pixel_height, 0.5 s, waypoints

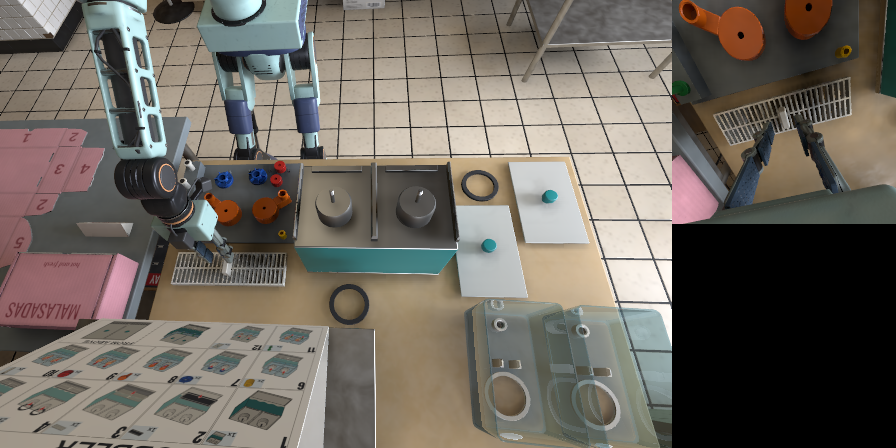R -330 689 244, 0 99 -12, 100 -1 -3, 38. Base. Camera 780, -7 91 41, 100 7 0

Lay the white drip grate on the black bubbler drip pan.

R223263042499500500500 B500500500
